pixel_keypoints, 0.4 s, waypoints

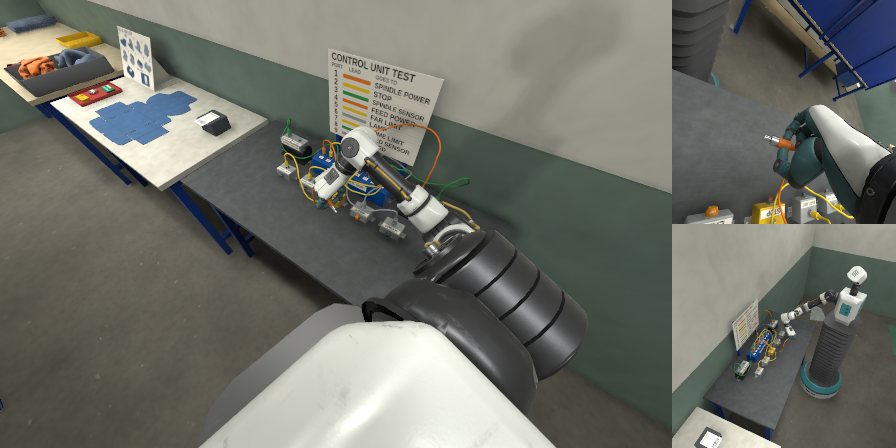R -19 -60 716, -2 45 89, -85 46 -26, 2, tips 18 34 105, 19 58 107, 7 45 62, -10 43 56, -22 42 51. Base. Head -39 55. Camera 730, 0 -57 -82

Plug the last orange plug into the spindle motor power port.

R467430477468451490464454494t502510495i502490495m500500500r500500500l500500499
